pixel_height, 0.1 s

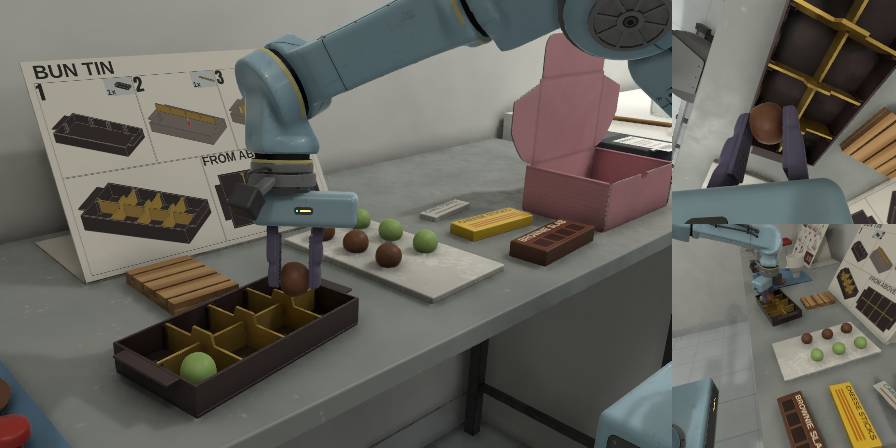R -53 286 659, -1 98 -20, -100 0 6, 29. Camera 369, 0 33 94, 100 -2 0

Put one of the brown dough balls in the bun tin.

R250285082514488500499
